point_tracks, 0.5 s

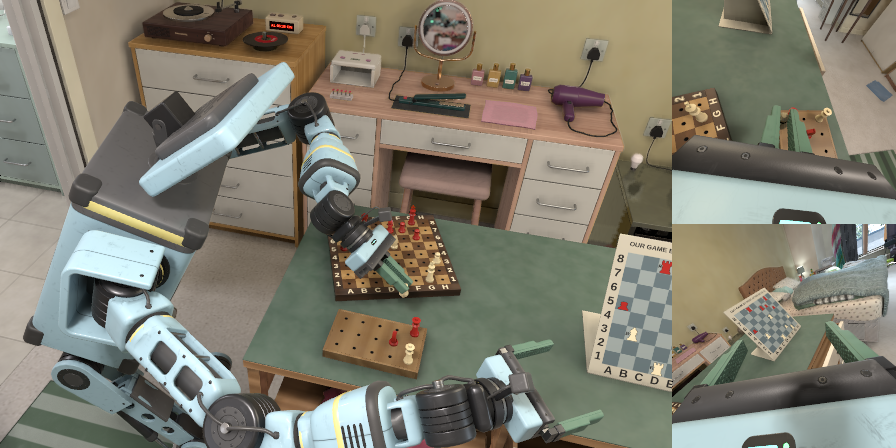R 341 231 836, 93 -13 34, 33 69 -65, 110. L 139 123 1164, 71 71 3, -48 52 -71, 12. Base. Camera 1848, 2 -80 -60
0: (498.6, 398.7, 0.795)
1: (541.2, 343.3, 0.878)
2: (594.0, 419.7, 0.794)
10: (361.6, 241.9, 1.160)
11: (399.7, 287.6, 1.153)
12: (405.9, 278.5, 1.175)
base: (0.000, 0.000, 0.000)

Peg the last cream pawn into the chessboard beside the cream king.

0: (498.7, 398.5, 0.794)
1: (541.3, 343.1, 0.877)
2: (594.1, 419.5, 0.793)
10: (372.9, 223.1, 1.262)
11: (410.0, 262.4, 1.262)
12: (413.1, 257.3, 1.276)
